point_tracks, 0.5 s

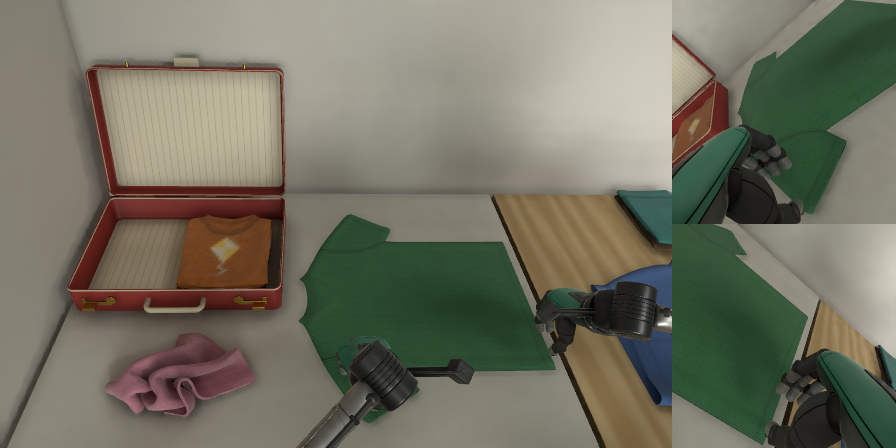R 367 195 891, -4 76 65, -4 -65 76, 32, tips 15 24 124, 21 70 125, 4 70 125, -12 71 122, -27 73 109. L 57 256 803, -3 77 64, 6 64 -76, 36, tips 15 -22 124, 21 -72 125, 4 -72 125, -12 -73 122, -27 -75 109. Base. Camera 769, 4 -76 -65
0: (571.5, 288.9, 0.813)
1: (553.8, 348.7, 0.872)
2: (543.1, 324.1, 0.911)
3: (0.015, 0.024, 0.124)
4: (0.021, 0.070, 0.125)
5: (0.004, 0.070, 0.125)
6: (-0.012, 0.071, 0.122)
7: (-0.027, 0.073, 0.109)
10: (378.2, 340.1, 0.726)
11: (373.6, 404.5, 0.782)
12: (369.5, 372.7, 0.825)
13: (0.015, -0.022, 0.124)
14: (0.021, -0.072, 0.125)
15: (0.004, -0.072, 0.125)
16: (-0.012, -0.073, 0.122)
17: (-0.027, -0.075, 0.109)
base: (0.000, 0.000, 0.000)

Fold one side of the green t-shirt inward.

0: (567.0, 298.3, 0.826)
1: (549.9, 356.6, 0.884)
2: (539.5, 332.1, 0.923)
4: (0.021, 0.070, 0.126)
6: (-0.012, 0.072, 0.122)
10: (377.2, 348.4, 0.740)
11: (372.6, 410.7, 0.797)
12: (369.1, 379.0, 0.839)
17: (-0.027, -0.074, 0.109)
